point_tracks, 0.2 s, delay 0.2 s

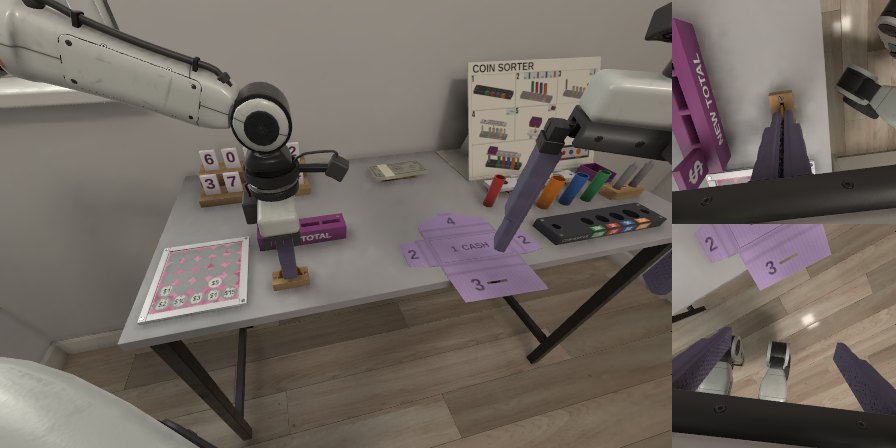R 253 34 280, 0 76 65, 91 27 -31, 128. L -81 78 461, 0 76 65, 21 64 -74, 2. Base. Camera 394, 0 -76 -65
0: (668.5, 147.9, 0.202)
1: (498.0, 235.5, 0.303)
2: (666.8, 278.6, 0.257)
10: (279.0, 214.4, 0.383)
11: (289.0, 273.0, 0.453)
12: (288.0, 263.5, 0.469)
base: (0.000, 0.000, 0.000)

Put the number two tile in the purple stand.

0: (668.4, 148.0, 0.202)
1: (498.0, 235.5, 0.303)
2: (666.7, 278.6, 0.257)
10: (279.0, 214.2, 0.383)
11: (289.7, 278.2, 0.445)
12: (287.5, 258.6, 0.478)
